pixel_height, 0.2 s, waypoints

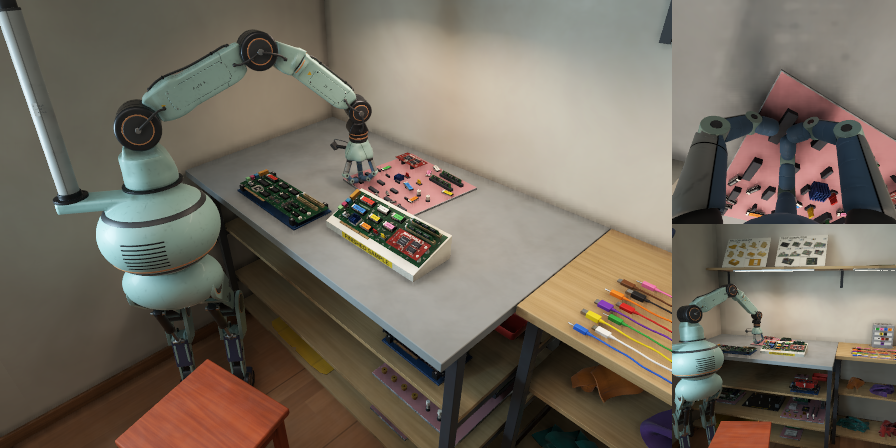R 31 798 1445, 0 100 -1, 84 1 54, 8, tips 0 -15 132, 6 9 129, -6 9 129. Base. Camera 805, -3 55 83, 100 6 0

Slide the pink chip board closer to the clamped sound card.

R359180008500500500492t500514490i494486494m509490492 B500500500
